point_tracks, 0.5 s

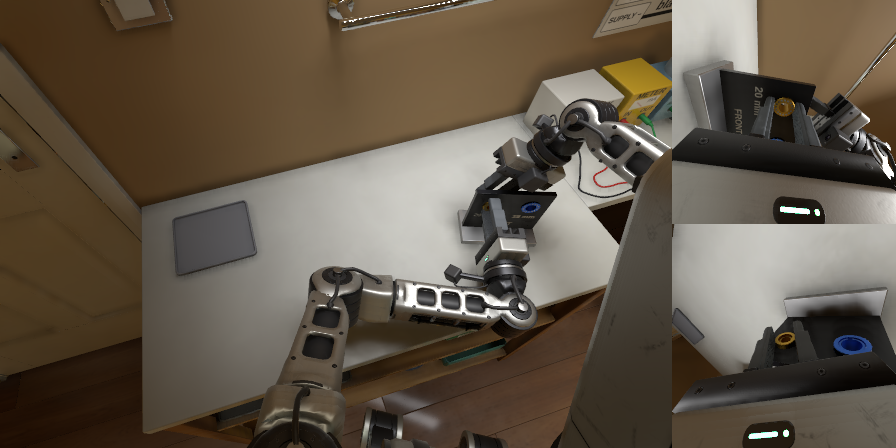R 303 -59 729, -40 47 78, 91 27 30, 27. L 299 -27 712, 7 -84 53, 2 -53 -85, 27. Base. Camera 690, -4 -54 -84
0: (539.1, 155.5, 0.635)
1: (479.0, 189.4, 0.722)
2: (497.6, 196.4, 0.736)
10: (501.0, 265.5, 0.648)
11: (494.9, 202.1, 0.692)
12: (485.8, 215.9, 0.732)
base: (0.000, 0.000, 0.000)

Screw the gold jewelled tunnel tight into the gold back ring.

0: (539.1, 155.4, 0.635)
1: (484.1, 191.3, 0.725)
2: (492.5, 194.5, 0.732)
10: (500.4, 265.4, 0.648)
11: (495.7, 208.3, 0.709)
12: (484.6, 210.2, 0.716)
